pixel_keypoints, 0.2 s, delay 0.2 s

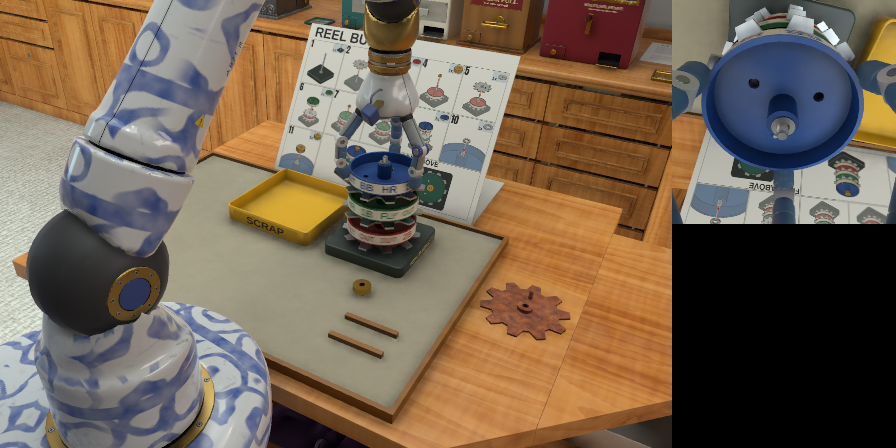R 74 -89 939, 0 85 52, -65 -40 64, 105, tips 0 -62 147, 53 29 147, -51 29 147. Base. Camera 572, 1 -85 -53

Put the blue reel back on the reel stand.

R551297499580434496517390503t500494500i506504500m493504500 B500500500
